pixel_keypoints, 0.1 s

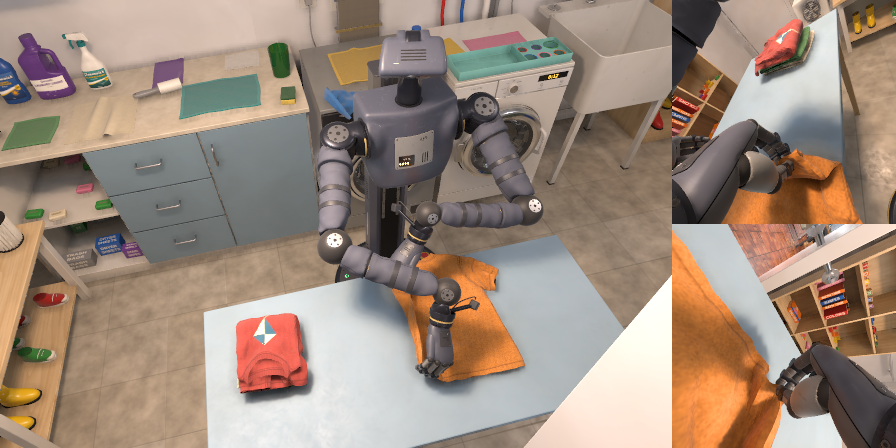R 248 383 1229, -37 68 64, 23 73 -65, 0, tips 15 47 121, 19 58 126, 4 55 125, -13 50 122, -27 52 109. L 193 153 1405, 6 66 75, 68 -58 45, 0, tips 18 -46 121, 23 -61 126, 5 -58 125, -13 -53 122, -28 -55 109. Base. Camera 1237, -6 -66 -75

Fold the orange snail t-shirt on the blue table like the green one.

R619676504591706500594716500t504520489i501482493m501492496r500500500l500500500 L568536502568569502564575502t500480490i498519493m500508496r500500500l500501500 B500500500
